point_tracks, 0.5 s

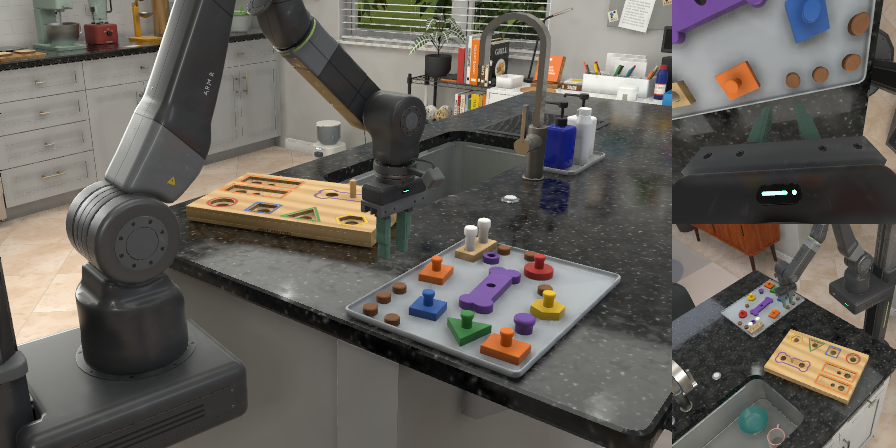R 96 40 1203, 1 93 36, -72 25 -64, 34. Base. Camera 531, -1 -94 -35
0: (393.7, 178.9, 1.160)
1: (402.6, 242.5, 1.220)
2: (381.1, 251.3, 1.186)
base: (0.000, 0.000, 0.000)

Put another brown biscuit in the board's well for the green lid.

0: (401.9, 202.7, 1.137)
1: (409.7, 266.4, 1.198)
2: (389.2, 276.3, 1.161)
